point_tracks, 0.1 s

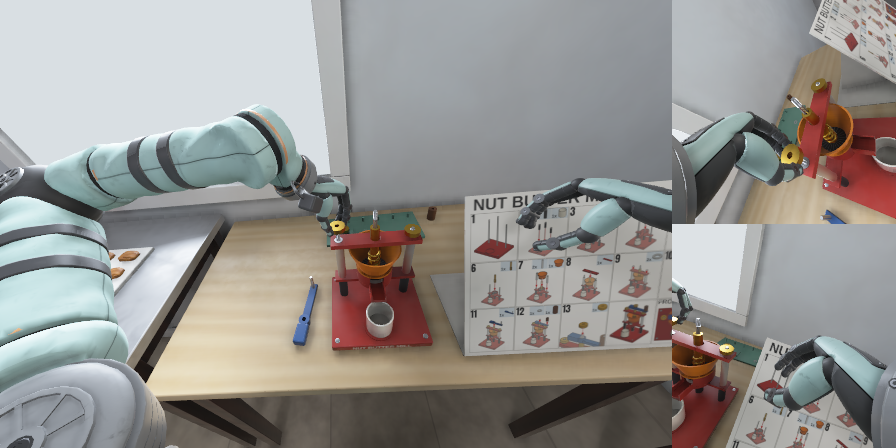R 265 10 296, -38 56 74, 13 -76 64, 26, tips 13 20 105, 20 59 105, 6 59 105. L 1 2 411, 13 78 61, -63 54 -56, 20, tips 13 -21 105, 17 -56 106, 3 -53 105. Base. Head 28 29. Camera 1325, -9 -77 -63
0: (670.6, 162.0, 0.207)
1: (543.5, 245.2, 0.281)
2: (528.1, 217.7, 0.311)
3: (0.013, 0.020, 0.105)
4: (0.020, 0.059, 0.105)
5: (0.006, 0.059, 0.105)
10: (325.5, 162.3, 0.338)
11: (328.4, 230.3, 0.400)
12: (342.2, 218.4, 0.422)
13: (0.013, -0.021, 0.105)
14: (0.017, -0.056, 0.106)
15: (0.003, -0.053, 0.105)
base: (0.000, 0.000, 0.000)
head: (0.489, 0.511)

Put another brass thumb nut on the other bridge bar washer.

0: (670.9, 162.0, 0.207)
1: (543.6, 245.2, 0.281)
2: (528.3, 217.8, 0.310)
5: (0.006, 0.058, 0.105)
10: (325.4, 163.8, 0.339)
11: (330.9, 229.0, 0.406)
12: (339.6, 221.5, 0.420)
13: (0.015, -0.043, 0.098)
14: (0.017, -0.039, 0.100)
15: (0.004, -0.048, 0.103)
base: (0.000, 0.000, 0.001)
head: (0.488, 0.512)
